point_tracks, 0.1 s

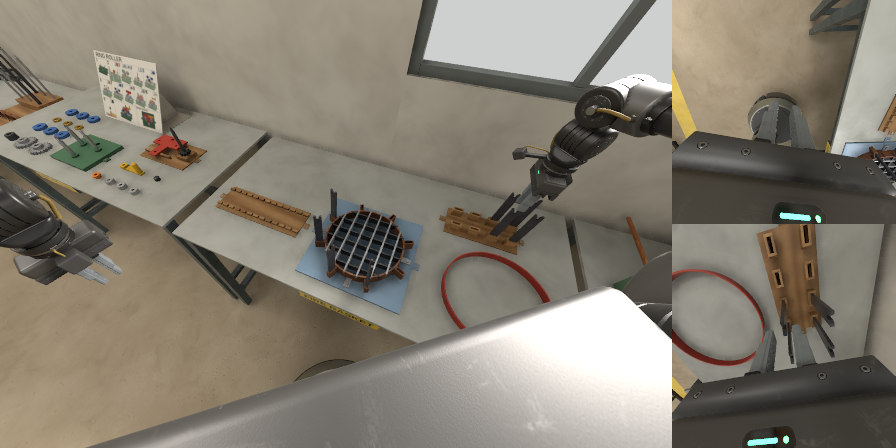R 532 -59 670, 0 61 79, 41 -73 56, 24. L -493 107 507, 0 60 80, 63 -62 47, 18. Base. Head -15 53. Camera 692, 0 -60 -80
0: (552.6, 169.3, 0.575)
1: (521.9, 207.8, 0.658)
2: (521.3, 197.4, 0.682)
10: (53.4, 242.8, 0.411)
11: (116.0, 266.4, 0.516)
12: (97.1, 279.0, 0.498)
base: (0.000, 0.000, 0.000)
head: (-0.262, 0.925)

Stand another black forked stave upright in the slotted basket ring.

0: (551.3, 170.7, 0.578)
1: (520.9, 208.7, 0.661)
2: (520.4, 198.3, 0.686)
10: (53.4, 242.8, 0.411)
11: (116.0, 266.4, 0.516)
12: (97.1, 278.9, 0.498)
